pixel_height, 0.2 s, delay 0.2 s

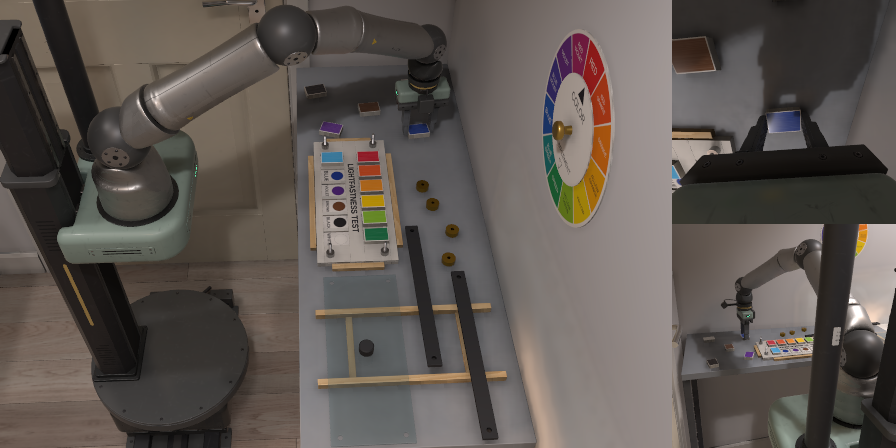R 185 1085 1233, 0 100 0, 99 0 15, 47. Base. Camera 1103, 0 75 66, 100 0 0

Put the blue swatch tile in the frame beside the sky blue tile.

R418121032500500500490 B500500500
